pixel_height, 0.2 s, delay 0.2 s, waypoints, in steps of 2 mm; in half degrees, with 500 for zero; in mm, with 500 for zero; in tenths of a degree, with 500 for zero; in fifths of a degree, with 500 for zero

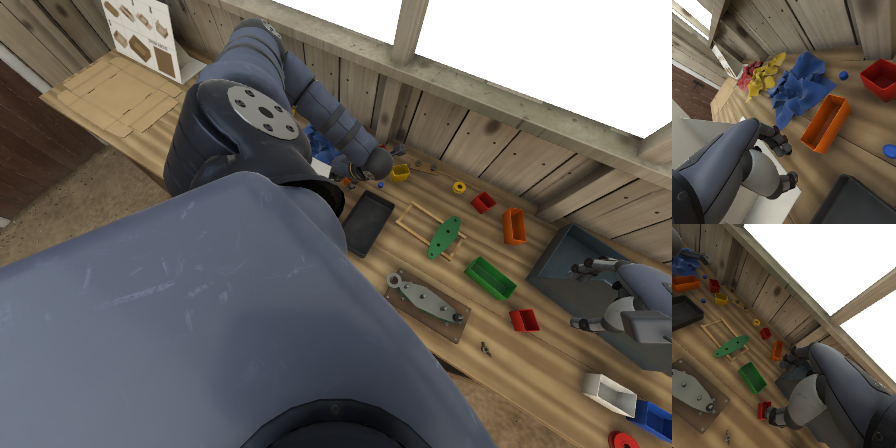R 382 404 52, -1 100 0, 39 0 92, 60, tips 15 9 124, 24 84 125, 6 85 126, -10 40 65, -22 38 59. L 26 656 433, -9 99 -6, 58 0 -81, 30, tips 15 -24 124, 24 -69 125, 6 -69 125, -10 -40 66, -22 -39 60. Base. Head 62 66. Camera 1587, 0 91 41, 100 0 0

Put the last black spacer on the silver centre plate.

R579297591500500499501t500500500i500500500m500500500r500500500l500500500 L325177455497477503501t500500500i500501500m500500500r500500499l500500499 E499499
